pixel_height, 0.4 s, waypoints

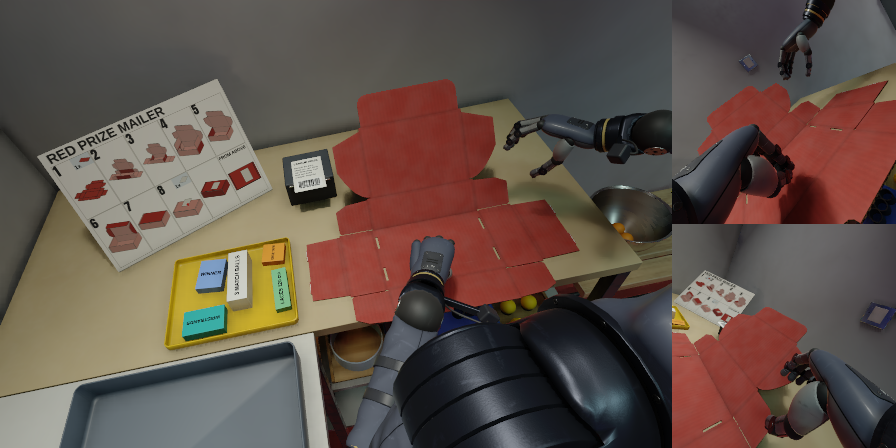R 311 592 657, -51 85 17, -56 -48 68, 60, tips 15 10 125, 21 84 126, 4 84 125, -12 85 122, -27 85 109. L 125 695 485, 15 87 47, -27 50 -82, 0, tips 14 -42 123, 21 -50 126, 4 -53 125, -13 -50 122, -28 -52 109. Base. Camera 739, -10 75 66, 99 13 0

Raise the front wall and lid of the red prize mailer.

R494180130508469464491t500502499i500496500m500496500r499496500l499497500 L428293059493517502516t501509501i500490500m500491500r500488500l501488499 B500500500
